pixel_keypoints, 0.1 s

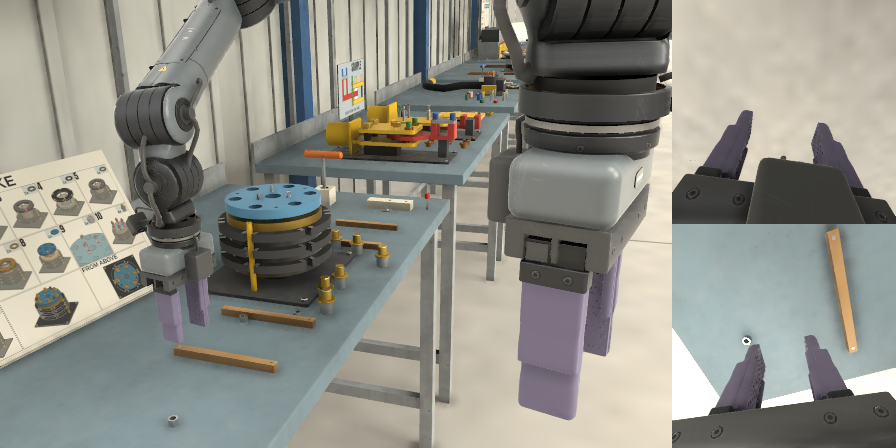R -208 139 897, 3 95 32, 48 -29 83, 43. L 131 75 364, 3 95 32, 56 -28 78, 64. Base. Camera 523, -3 -95 -32

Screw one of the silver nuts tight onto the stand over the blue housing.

R339536496333671495363642496 L749384499 B500500500
